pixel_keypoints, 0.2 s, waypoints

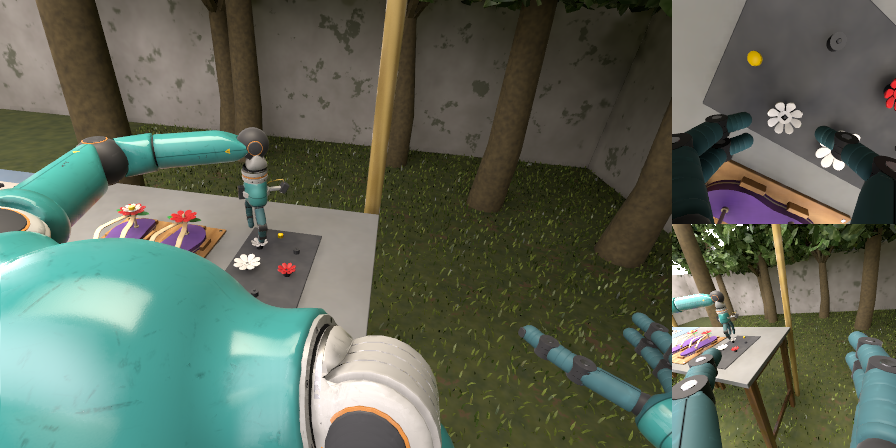R 284 123 406, -20 -44 87, 97 2 23, 126, tips 0 -75 146, 12 74 147, -12 74 147. L -201 20 943, -5 86 51, 37 49 -79, 61, tips 0 39 138, 12 -39 139, -12 -38 139. Base. Camera 551, 6 -86 -50

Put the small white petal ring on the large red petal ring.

R862816500 L420461513425532520420512508t500495492i500507491m500507492 B500500500
